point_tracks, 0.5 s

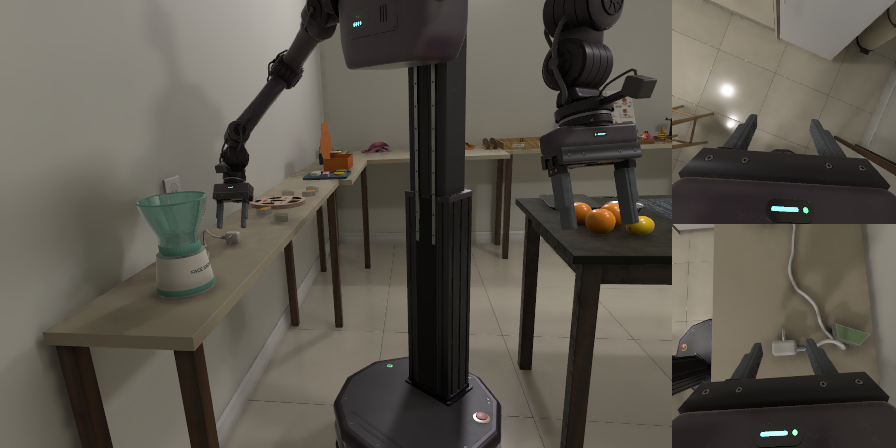R -309 0 1293, -1 98 -22, -99 2 15, 63. L 347 -8 577, 10 99 -8, -99 9 -11, 76. Base. Camera 383, -6 -96 -26
0: (233.0, 184.3, 1.319)
1: (244.0, 222.8, 1.287)
2: (217.4, 223.4, 1.299)
10: (584.9, 128.7, 0.587)
11: (564.1, 220.4, 0.571)
12: (631.2, 214.1, 0.582)
base: (0.000, 0.000, 0.000)

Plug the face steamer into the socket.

0: (234.0, 192.5, 1.326)
1: (238.7, 231.1, 1.297)
2: (225.1, 231.4, 1.303)
10: (584.9, 128.7, 0.586)
11: (564.1, 220.4, 0.571)
12: (631.2, 214.2, 0.582)
